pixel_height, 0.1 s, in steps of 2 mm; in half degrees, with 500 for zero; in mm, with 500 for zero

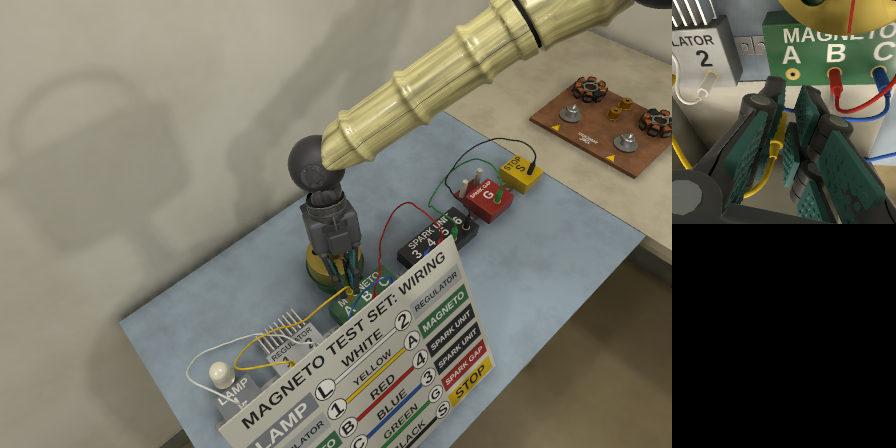R -30 708 394, 13 93 -35, 94 -1 33, 11. Camera 1626, -5 81 59, 100 7 0

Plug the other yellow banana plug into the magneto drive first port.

R351284454499500500489
